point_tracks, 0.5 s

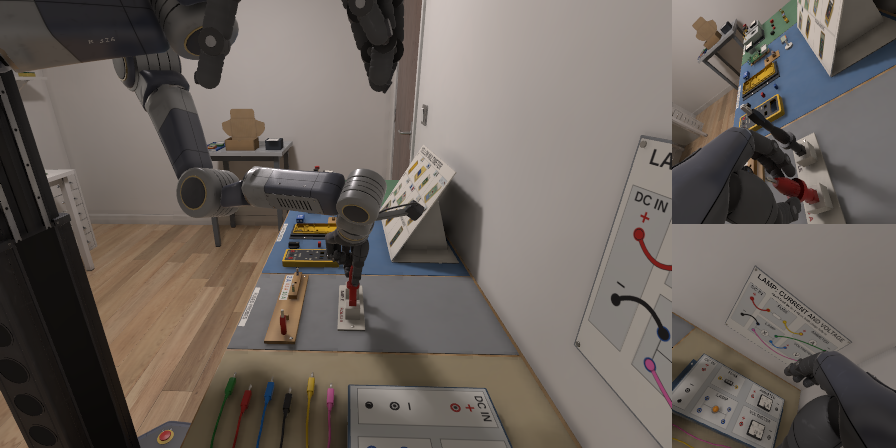R -30 -104 234, 0 93 38, 99 4 -11, 96, tips 15 -12 123, 21 106 124, 4 106 125, -13 107 122, -28 104 102. L 37 106 727, 0 93 38, 17 37 -91, 21, tips 15 -29 124, 24 -64 125, 7 -65 125, -10 -40 66, -21 -39 60. Base. Camera 482, 0 -93 -38
0: (280.1, -173.5, 0.189)
1: (208.5, 69.1, 0.241)
2: (377.8, 68.4, 0.228)
3: (0.015, -0.012, 0.123)
4: (0.021, 0.106, 0.124)
5: (0.004, 0.106, 0.125)
6: (-0.013, 0.107, 0.122)
7: (-0.028, 0.104, 0.102)
10: (353.6, 220.6, 0.681)
11: (354.8, 279.1, 0.708)
12: (350.6, 269.2, 0.745)
13: (0.015, -0.029, 0.124)
14: (0.024, -0.064, 0.125)
15: (0.007, -0.065, 0.125)
16: (-0.010, -0.040, 0.066)
17: (-0.021, -0.039, 0.060)
base: (0.000, 0.000, 0.000)

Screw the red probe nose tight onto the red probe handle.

0: (279.2, -173.6, 0.190)
1: (207.6, 68.3, 0.241)
2: (376.6, 67.7, 0.229)
10: (353.4, 220.1, 0.681)
11: (354.9, 278.4, 0.709)
12: (349.9, 269.1, 0.744)
13: (0.015, -0.031, 0.124)
14: (0.024, -0.063, 0.125)
15: (0.007, -0.062, 0.125)
17: (-0.021, -0.039, 0.059)
